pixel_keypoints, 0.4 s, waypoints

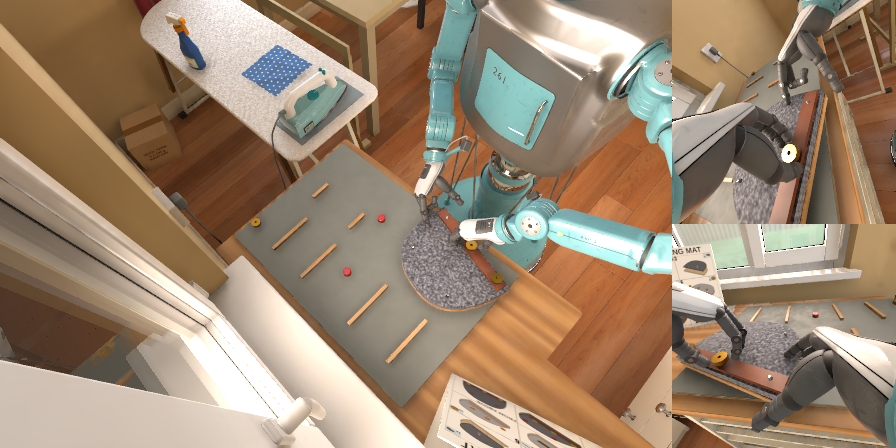R 280 -28 1101, 49 82 29, -83 54 -12, 67, tips 15 -12 123, 16 97 126, 6 44 75. L 336 51 1037, 14 47 87, 96 16 -24, 34, tips 15 -22 124, 24 -71 125, 7 -72 126. Base. Camera 1043, -12 -46 -88

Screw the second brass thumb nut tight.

R585428505616472504593497507t500500500i497495501m500500501 L641496499639522509625537490t500500500i500500500m500500500 B500500500
